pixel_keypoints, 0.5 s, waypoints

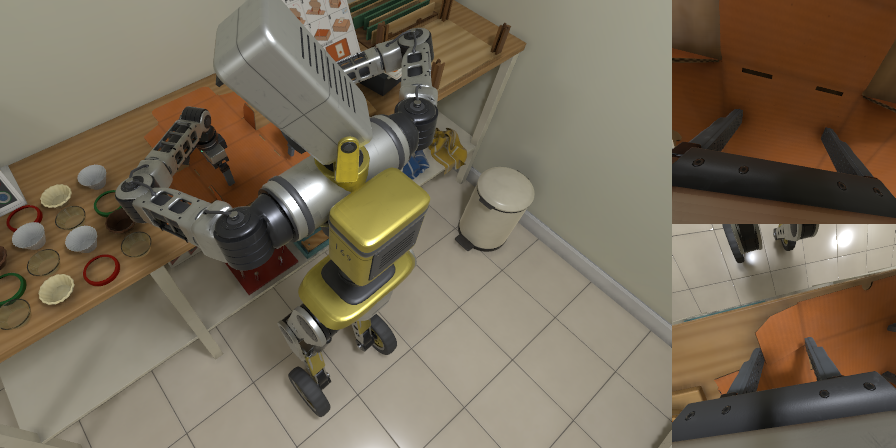R -108 -229 1302, -20 66 73, -75 37 -55, 57. L -347 -164 1286, 6 49 87, -64 -65 41, 110. Base. Camera 1007, 2 -55 -84

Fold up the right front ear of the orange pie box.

R457334471457384467439390465 L372384512374404511396441511 B500500500
